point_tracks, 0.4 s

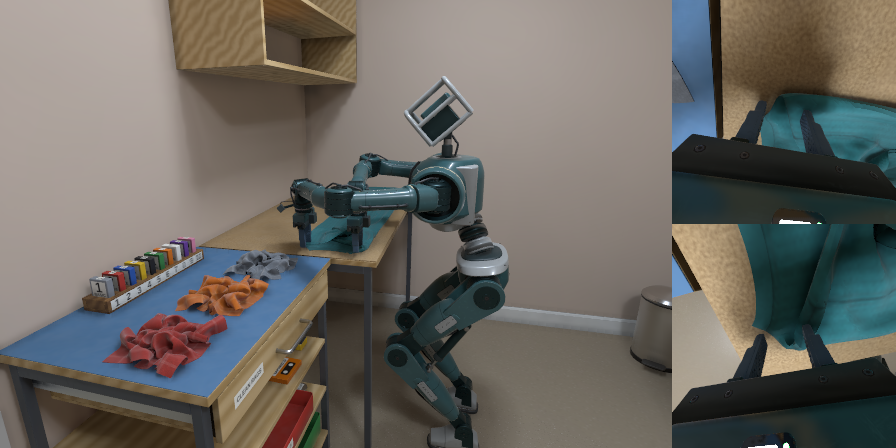R 79 79 1484, 4 95 32, 29 -32 90, 49. L -113 66 1546, 4 95 32, 28 -32 90, 47. Base. Camera 1303, -2 -96 -27
0: (356.0, 213.2, 1.446)
1: (354.5, 248.6, 1.453)
2: (359.1, 241.6, 1.515)
10: (302.7, 210.0, 1.507)
11: (307.9, 237.4, 1.576)
12: (301.6, 243.8, 1.515)
base: (0.000, 0.000, 0.000)

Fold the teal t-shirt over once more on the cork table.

0: (356.0, 214.1, 1.447)
1: (354.5, 249.5, 1.454)
2: (359.2, 242.5, 1.516)
10: (302.7, 211.0, 1.508)
11: (307.9, 238.4, 1.577)
12: (301.6, 244.8, 1.516)
